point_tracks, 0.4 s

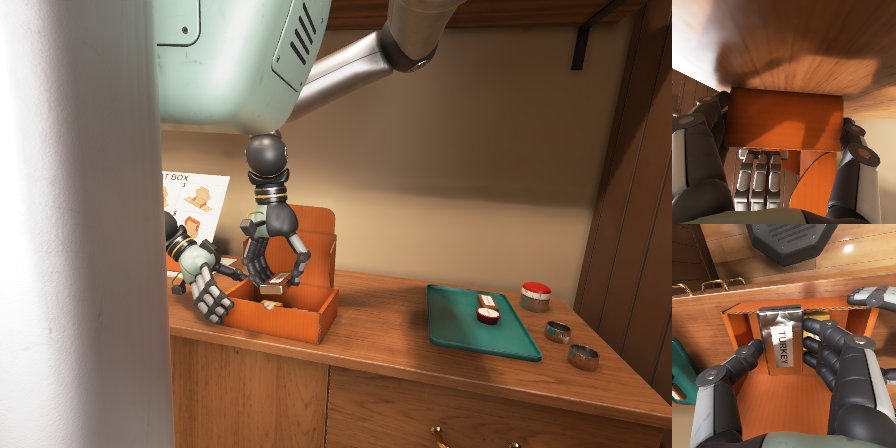R -109 104 672, 7 98 17, -96 2 27, 42, tips 0 -31 145, 23 29 147, 0 29 147, -23 29 147. L -209 156 739, 77 64 -7, 24 -19 95, 122, tips 0 74 145, 23 -66 147, 0 -66 147, -23 -66 147. Base. Camera 354, 6 -98 -21
0: (272.4, 215.4, 0.651)
1: (293.7, 276.6, 0.664)
2: (264.2, 276.0, 0.681)
3: (0.000, -0.031, 0.145)
4: (0.023, 0.029, 0.147)
5: (0.000, 0.029, 0.147)
6: (-0.023, 0.029, 0.147)
10: (195.8, 259.7, 0.748)
11: (252.9, 284.1, 0.807)
12: (218.6, 310.1, 0.672)
13: (0.000, 0.074, 0.145)
14: (0.023, -0.066, 0.147)
15: (0.000, -0.066, 0.147)
16: (-0.023, -0.066, 0.147)
base: (0.000, 0.000, 0.000)

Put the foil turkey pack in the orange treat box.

0: (282.7, 230.2, 0.687)
1: (301.6, 287.5, 0.700)
2: (280.1, 287.8, 0.713)
3: (0.000, -0.023, 0.143)
4: (0.023, 0.024, 0.146)
5: (0.000, 0.024, 0.146)
6: (-0.023, 0.024, 0.146)
10: (195.9, 260.0, 0.748)
11: (251.4, 285.6, 0.800)
12: (220.8, 309.0, 0.679)
13: (0.000, 0.053, 0.151)
14: (0.023, -0.047, 0.149)
15: (0.000, -0.049, 0.149)
16: (-0.023, -0.054, 0.149)
